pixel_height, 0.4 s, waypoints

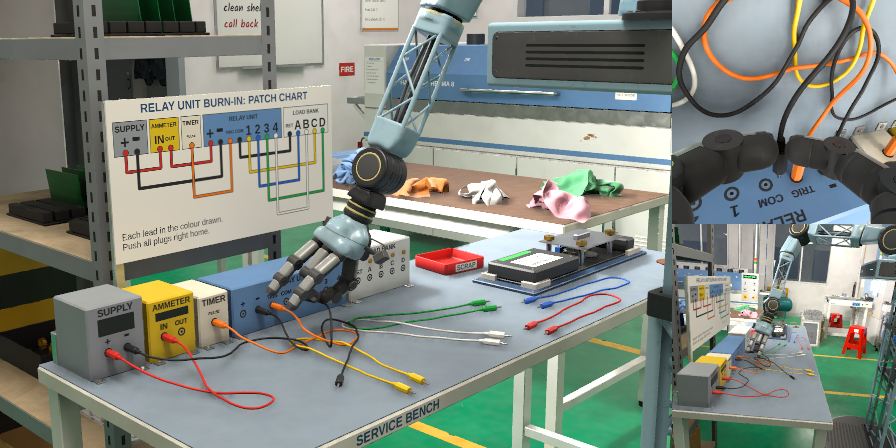R -44 503 1652, -44 89 -6, -61 -35 -71, 4, tips 0 -16 158, 30 95 176, 0 11 161, -30 95 177. Base. Camera 571, 0 21 98, 100 1 0

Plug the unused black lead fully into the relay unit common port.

R309305050501509500496t500513492i500501500m500481489r500500500 B500500500
